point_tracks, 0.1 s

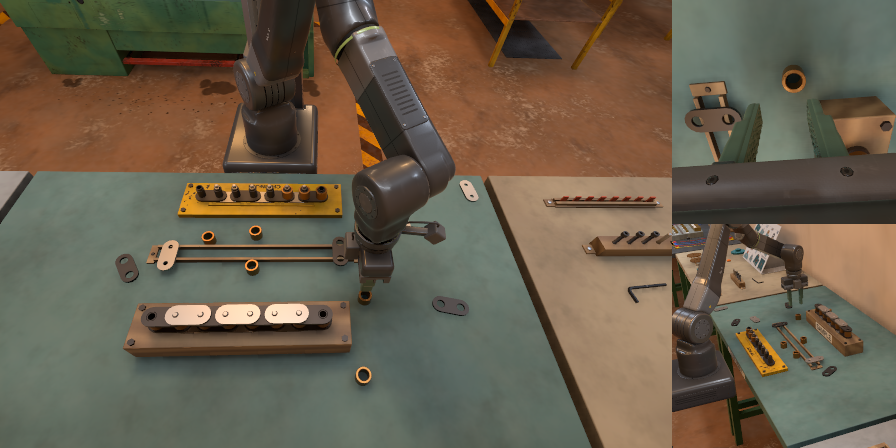R 54 91 607, -5 59 81, 3 81 -59, 39. Base. Camera 626, 5 -60 -80
0: (374.3, 236.1, 0.510)
1: (363.1, 258.8, 0.624)
2: (365.8, 287.5, 0.590)
base: (0.000, 0.000, 0.000)

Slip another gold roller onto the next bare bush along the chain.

0: (378.5, 248.3, 0.518)
1: (367.0, 268.9, 0.631)
2: (369.9, 297.8, 0.597)
